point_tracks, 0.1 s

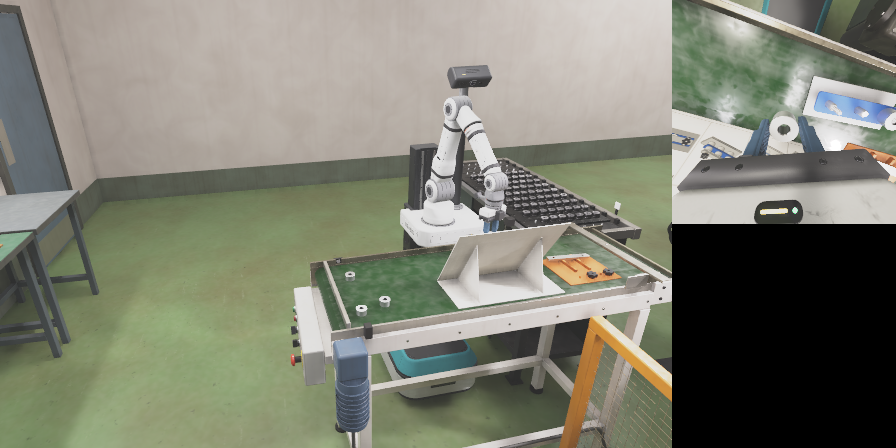R 632 42 1835, 3 92 40, 83 -25 50, 40. Base. Camera 932, -3 -91 -41
0: (492.3, 205.9, 1.786)
1: (484.2, 235.1, 1.820)
2: (493.7, 231.3, 1.850)
base: (0.000, 0.000, 0.000)

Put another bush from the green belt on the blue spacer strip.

0: (502.0, 203.2, 1.807)
1: (494.5, 231.5, 1.846)
2: (502.7, 228.9, 1.866)
